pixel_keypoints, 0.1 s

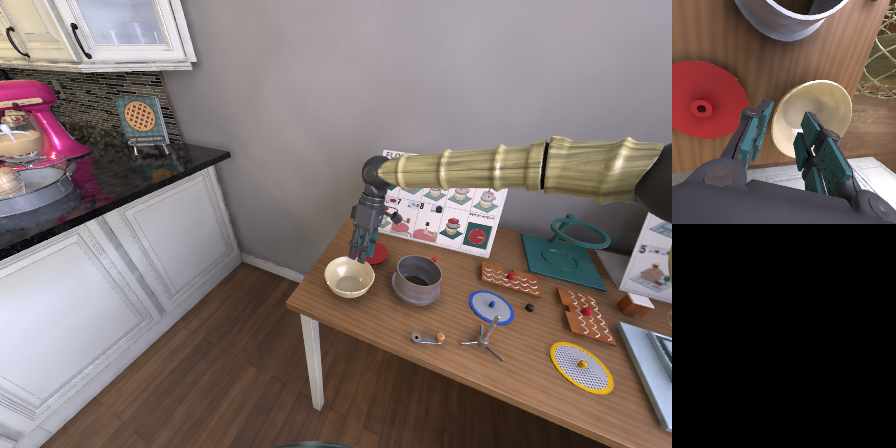R 74 81 719, -15 91 38, -53 25 -81, 40. Base. Camera 1397, 0 -81 -58

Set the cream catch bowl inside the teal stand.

R533493519529543518520554519 B500500500
